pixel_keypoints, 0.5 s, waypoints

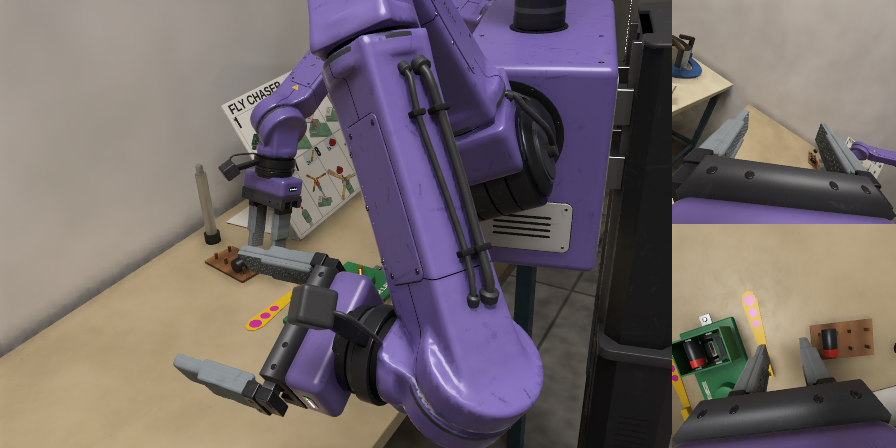R -120 34 1172, -12 96 26, -76 -26 60, 43. L -88 72 552, -84 -13 52, 41 -79 46, 94. Base. Camera 670, -8 -87 -48

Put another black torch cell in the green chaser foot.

R413423554416527551395512551 L517681500 B500500500
